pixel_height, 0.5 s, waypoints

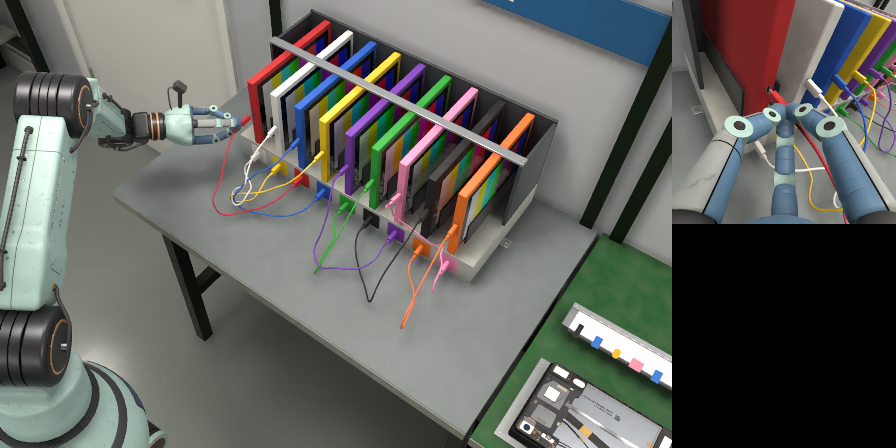R -235 1042 1099, 95 19 26, 21 25 -95, 0, tips 0 -5 149, 6 5 149, -6 5 149. Base. Camera 1205, -1 79 62, 100 1 0

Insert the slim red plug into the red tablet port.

R233121164506503508500t500511494i487491492m512491492 B500500500
